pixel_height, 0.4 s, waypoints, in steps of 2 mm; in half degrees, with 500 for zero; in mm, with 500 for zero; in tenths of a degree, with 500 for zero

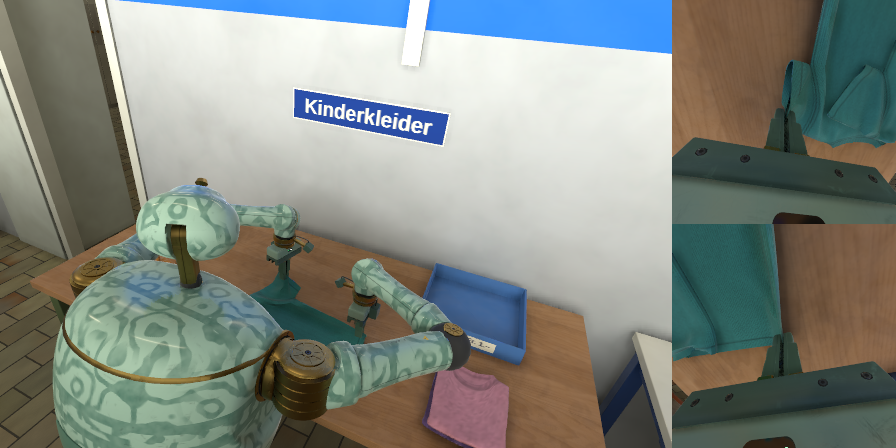R 121 824 794, -1 100 -2, 44 3 90, 3. L -118 784 985, -1 100 -4, -61 -4 -79, 3. Base. Camera 1665, 3 51 86, 100 -6 0

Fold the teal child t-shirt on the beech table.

R357332425508502496499 L274276453506490497499 B500500500
